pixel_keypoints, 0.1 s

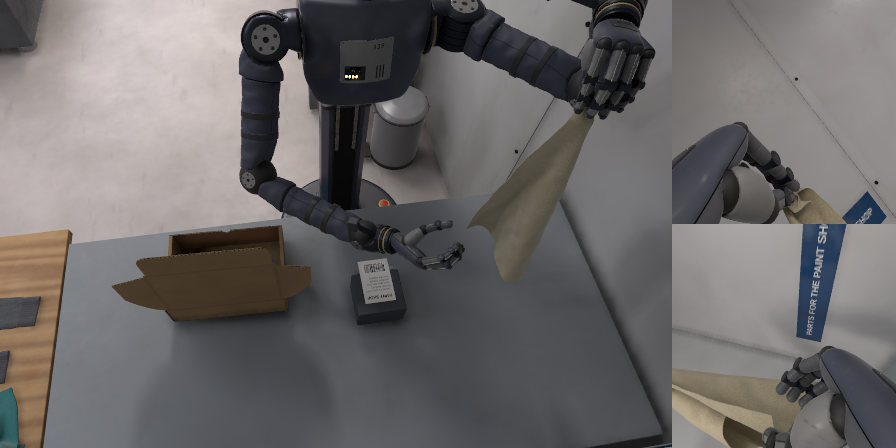R 240 26 1012, 81 -44 -39, 23 85 -48, 36, tips 15 22 124, 21 72 125, 4 72 125, -13 73 122, -28 75 109. L 351 -166 684, -27 94 20, 20 -15 97, 0, tips 10 -41 124, 21 -45 124, 5 -53 125, -12 -47 122, -28 -49 109. Base. Camera 1196, 3 -49 -87

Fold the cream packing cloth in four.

R571549495614493498626530495t500500500l500500500 L778194500t509468484i497516492m500510495r500499500l500500500 B500500500
